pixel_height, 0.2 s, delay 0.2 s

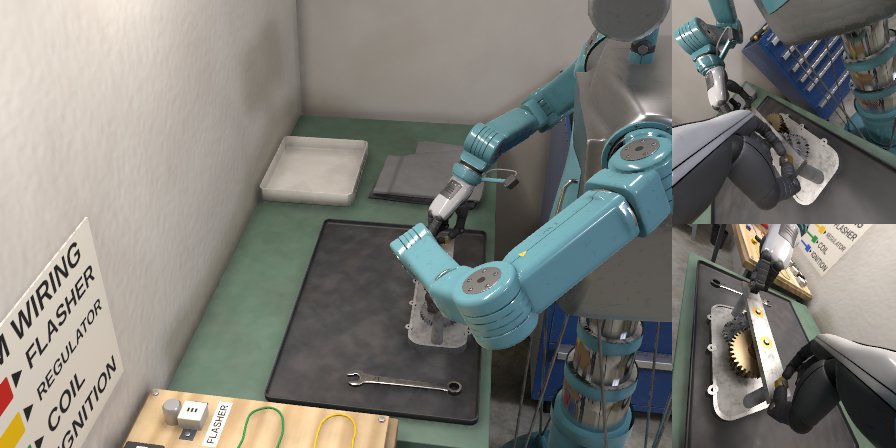R 205 979 1391, 0 100 0, -84 -1 -54, 5, tips 18 33 106, 18 61 108, 7 44 65. L 169 980 1183, 0 100 0, -40 0 -92, 5, tips 18 -32 106, 18 -60 108, 7 -44 64. Base. Camera 1089, -1 56 83, 100 3 0

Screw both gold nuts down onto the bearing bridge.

R445241109501580500495t501506497i501492496m500501498 L438304109501607500495t500496498i501505497m500499498 B500500500
